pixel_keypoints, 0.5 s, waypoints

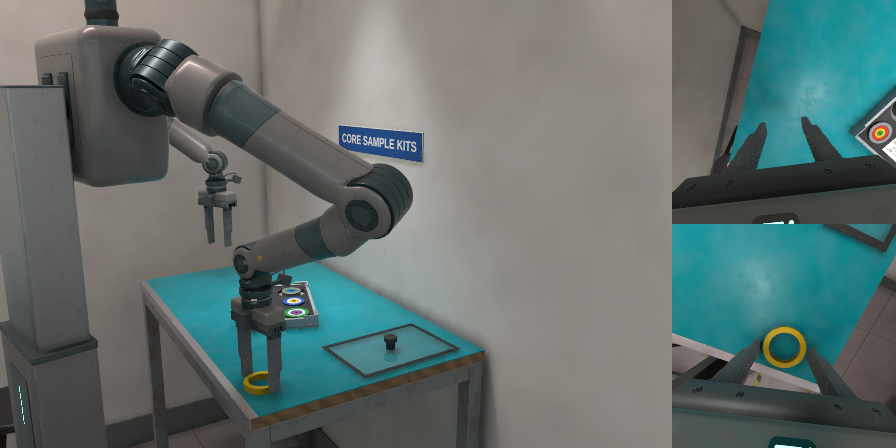R -159 323 1249, 2 97 22, 68 15 -71, 87. L -383 56 1950, 1 98 22, 84 11 -53, 64. Camera 612, -1 -98 -22

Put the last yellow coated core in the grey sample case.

R422631498412702492436721505 L381470500393526500374521500
